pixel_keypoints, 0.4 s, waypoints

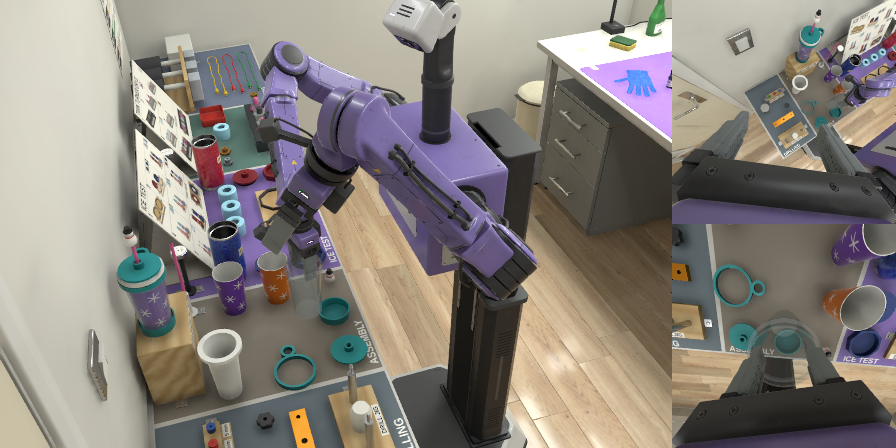R -75 99 1537, 6 79 62, -52 -50 69, 55. L -63 -4 950, -41 57 72, 44 -56 70, 94. Base. Camera 2019, -6 -79 -62

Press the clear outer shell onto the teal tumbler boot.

R487491519506561521477540516 L488417500474463500435529500 B500500500
